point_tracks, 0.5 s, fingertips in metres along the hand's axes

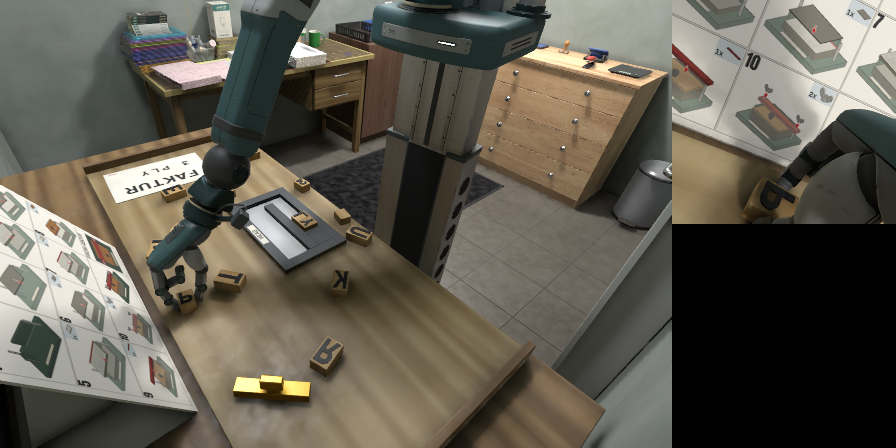R -258 127 638, 8 91 40, -89 24 -38, 12, tips 15 27 124, 15 64 125, 7 44 66. Camera 534, 4 -79 -62
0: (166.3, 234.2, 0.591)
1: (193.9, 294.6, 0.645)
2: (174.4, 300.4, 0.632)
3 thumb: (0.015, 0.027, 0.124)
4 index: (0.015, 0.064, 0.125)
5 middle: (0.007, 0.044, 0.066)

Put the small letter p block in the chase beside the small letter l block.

0: (179.1, 227.4, 0.633)
1: (190.5, 296.5, 0.642)
2: (178.3, 297.5, 0.639)
3 thumb: (0.015, 0.033, 0.123)
4 index: (0.016, 0.057, 0.123)
5 middle: (0.007, 0.044, 0.064)
